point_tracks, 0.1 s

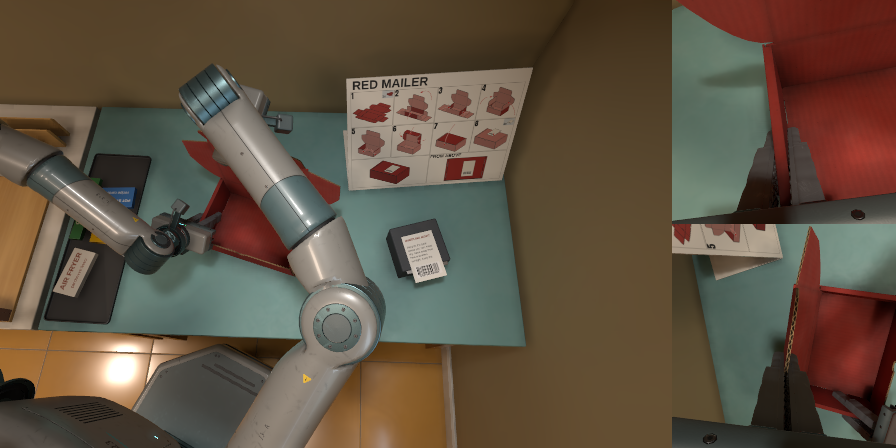R -143 -142 778, 9 10 99, -31 95 -7, 2. L -315 -20 996, 18 -28 94, 94 32 -8, 10. Base. Camera 1759, 0 -35 -94
0: (245.2, 132.4, 0.660)
1: (265.8, 147.2, 0.779)
2: (262.3, 157.6, 0.778)
10: (187.3, 229.3, 0.883)
11: (217.8, 217.2, 0.994)
12: (207.1, 213.5, 0.997)
base: (0.000, 0.000, 0.000)

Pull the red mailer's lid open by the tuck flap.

0: (248.6, 139.2, 0.679)
1: (271.8, 138.5, 0.794)
2: (269.4, 148.1, 0.798)
10: (188.2, 229.4, 0.887)
11: (217.3, 217.3, 0.999)
12: (207.5, 213.8, 1.001)
